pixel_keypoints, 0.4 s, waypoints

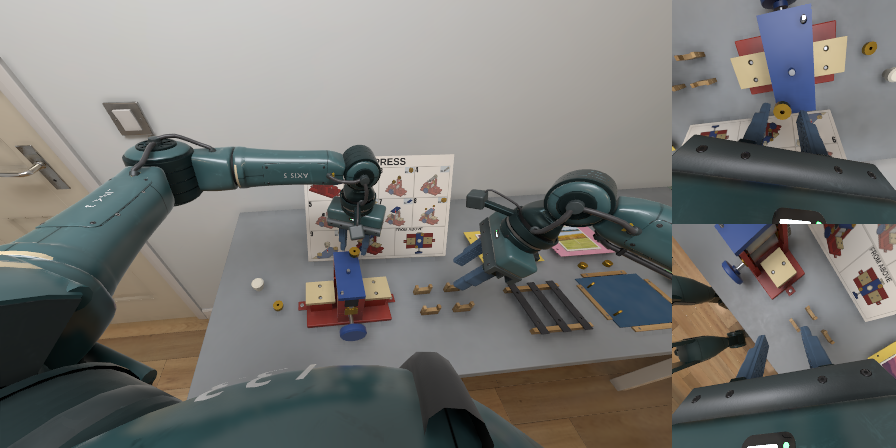R 238 89 462, -33 59 74, 32 -67 67, 46. L 42 53 568, 0 72 69, -95 -21 22, 38. Base. Camera 599, 0 -72 -70

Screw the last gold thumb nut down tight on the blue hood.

R679517500 L501461436489528429514522466
